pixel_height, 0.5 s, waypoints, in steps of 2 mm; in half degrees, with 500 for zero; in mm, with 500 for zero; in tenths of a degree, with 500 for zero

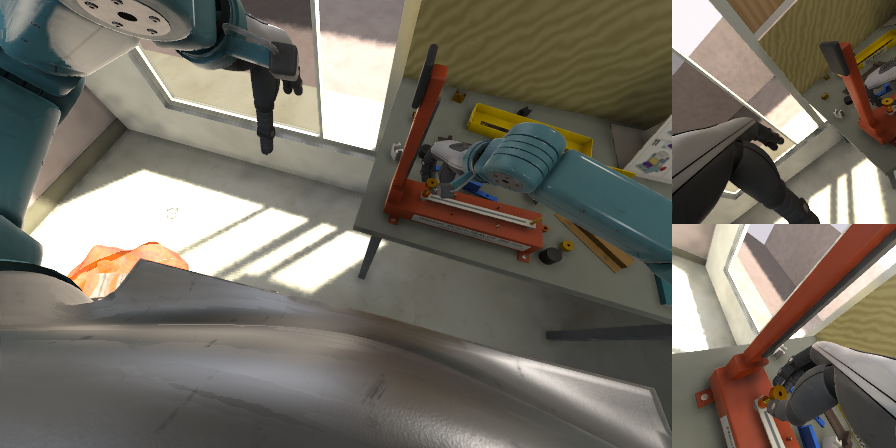R 209 454 317, 0 100 0, -18 0 98, 18, tips 15 30 124, 24 62 125, 7 63 126. L -77 252 292, 0 100 0, -24 0 -97, 96, tips 15 12 123, 21 -106 124, 4 -106 125. Base. Camera 1359, 0 90 43, 100 0 0

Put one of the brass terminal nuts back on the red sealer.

R431181453500499500485t500508498i499498500m500495498 L280112553 B500500500
